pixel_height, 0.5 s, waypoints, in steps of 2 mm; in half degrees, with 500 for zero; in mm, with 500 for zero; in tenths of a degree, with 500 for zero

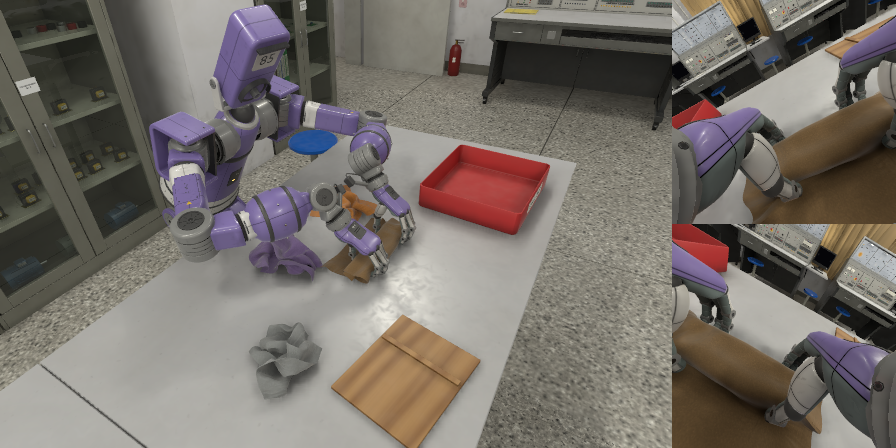R 55 727 834, 9 99 11, 85 -1 -53, 62, tips 15 6 125, 21 81 126, 5 84 125, -12 76 122. L 123 727 946, -6 99 -12, -85 1 53, 61, tips 15 -8 124, 21 -83 126, 4 -84 125, -13 -75 122. Base. Camera 1543, -2 59 81, 100 4 0

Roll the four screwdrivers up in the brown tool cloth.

R367262407501500501485t500500500i500492500m499492500r500490499 L390235407500500501497t500499500i500499500m500506500r500510499 B500500500
